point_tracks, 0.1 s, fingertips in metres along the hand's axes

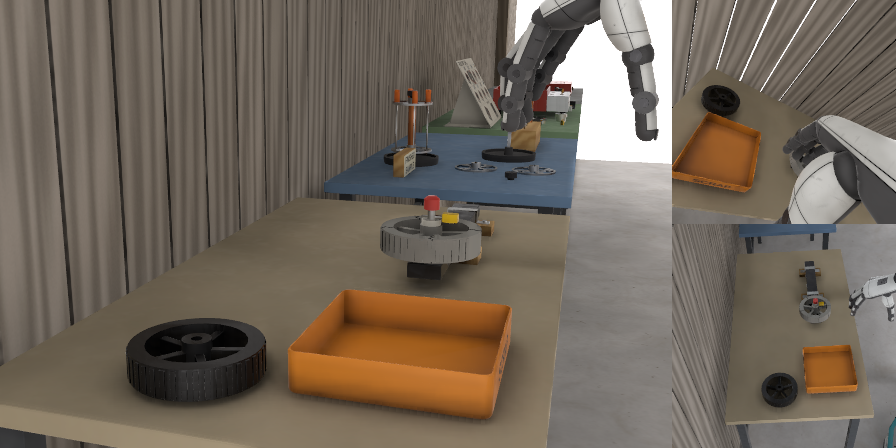R 268 -117 881, 0 97 24, -81 -14 56, 130, tips 21 -9 176, 30 141 178, 6 143 178, -18 143 173, -40 143 148. Camera 382, 0 -97 -24
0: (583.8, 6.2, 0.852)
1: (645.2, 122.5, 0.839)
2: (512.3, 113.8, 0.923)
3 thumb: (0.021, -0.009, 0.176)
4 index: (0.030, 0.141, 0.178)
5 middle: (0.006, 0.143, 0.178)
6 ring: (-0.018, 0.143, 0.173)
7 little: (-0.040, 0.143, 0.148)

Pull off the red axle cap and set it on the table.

0: (562.0, 15.7, 0.885)
1: (609.7, 127.6, 0.872)
2: (504.5, 119.0, 0.955)
3 thumb: (0.021, 0.003, 0.176)
4 index: (0.030, 0.130, 0.178)
5 middle: (0.006, 0.131, 0.178)
6 ring: (-0.018, 0.131, 0.173)
7 little: (-0.040, 0.139, 0.150)
